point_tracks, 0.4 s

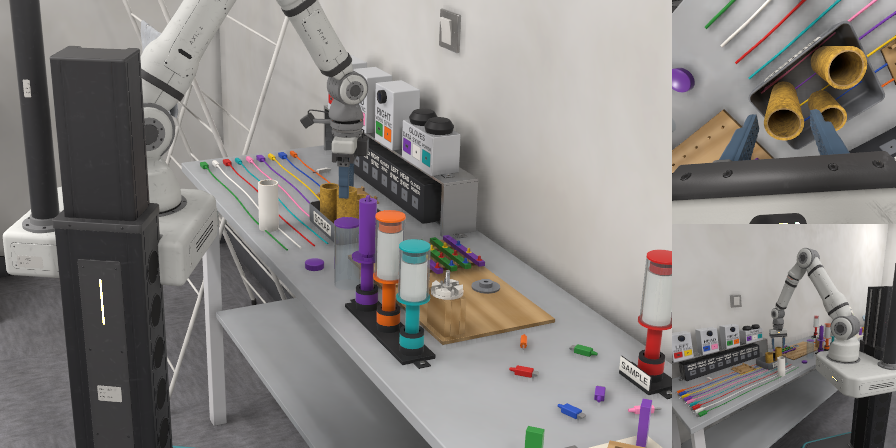R 23 -79 2407, -1 93 37, 16 -36 92, 58. Base. Camera 919, 0 -93 -36
0: (345.9, 133.1, 2.363)
1: (342.6, 192.5, 2.371)
2: (348.2, 180.5, 2.442)
base: (0.000, 0.000, 0.000)

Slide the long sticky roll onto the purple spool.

0: (318.8, 112.8, 2.365)
1: (318.0, 172.4, 2.372)
2: (319.5, 160.7, 2.446)
